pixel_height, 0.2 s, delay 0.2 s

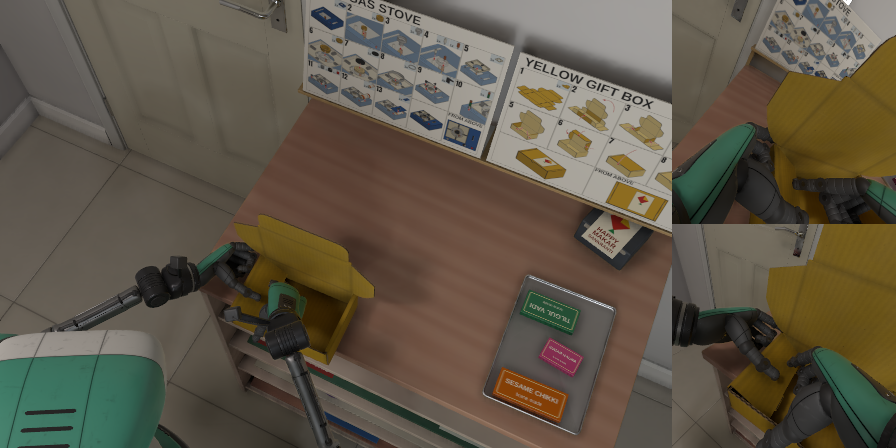R -163 1386 592, -37 92 12, 24 -3 97, 73, tips 15 -12 123, 16 107 123, 6 44 75, -10 40 66, -21 39 60. L -171 1375 669, 90 37 -22, -20 -7 -98, 66, tips 14 7 123, 15 -105 123, 6 -44 74, -10 -40 66, -22 -39 59. Base. Camera 1437, -1 87 49, 100 2 0

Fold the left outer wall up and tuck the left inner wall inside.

R258314021498500500499t500500500i500498501m500500501r500500500l500501500 L263271067482511494505t500504500i500501501m500501500r500500499l500501499 B500500500
